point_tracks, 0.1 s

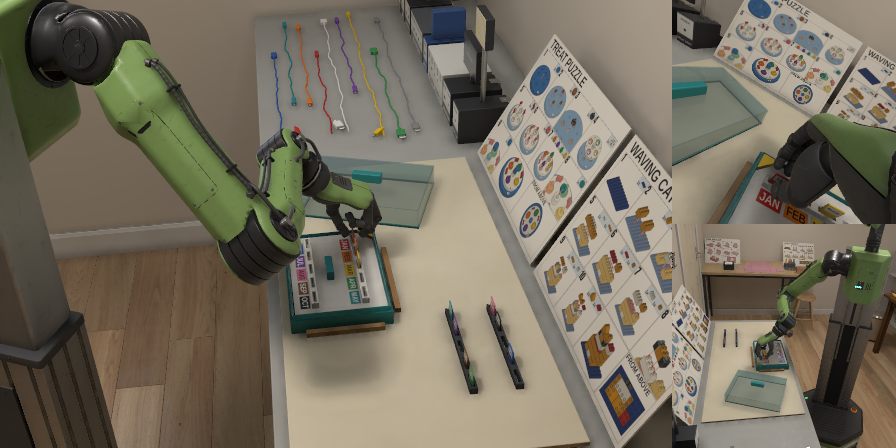R 32 9 1606, 10 76 64, 99 -15 3, 15, tips 15 32 124, 24 62 126, 6 62 125, -10 40 66. Base. Camera 1789, -5 -83 -55
0: (347.0, 174.8, 1.530)
1: (343.2, 229.3, 1.606)
2: (362.3, 226.3, 1.607)
3: (0.015, 0.032, 0.124)
4: (0.024, 0.062, 0.126)
5: (0.006, 0.062, 0.125)
6: (-0.010, 0.040, 0.066)
base: (0.000, 0.000, 0.000)

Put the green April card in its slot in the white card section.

0: (345.0, 166.9, 1.521)
1: (342.9, 222.3, 1.597)
2: (362.7, 218.8, 1.598)
3: (0.015, 0.031, 0.124)
5: (0.006, 0.063, 0.125)
